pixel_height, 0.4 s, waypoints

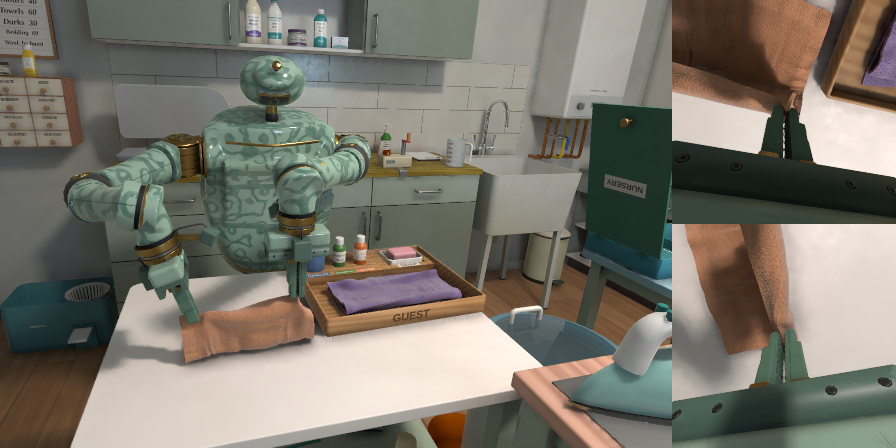R -239 399 649, 28 96 9, 32 0 -95, 5. L -60 374 704, 0 100 0, 95 0 32, 4. Base. Camera 495, 1 32 95, 100 -4 0

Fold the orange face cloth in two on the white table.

R189317065500500500495 L289297082500500500496 B500499500
